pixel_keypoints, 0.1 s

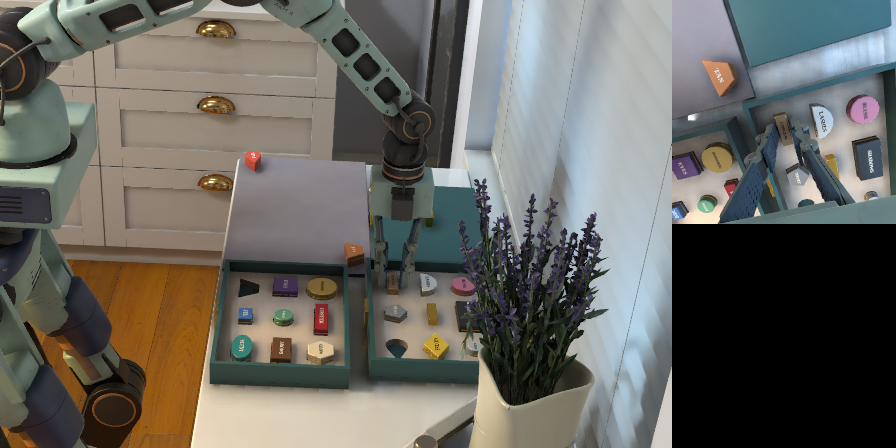R 93 80 1783, -5 86 51, 100 4 2, 21. Base. Camera 1015, 5 -86 -51

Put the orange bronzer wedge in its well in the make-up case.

R562471498 B500500500
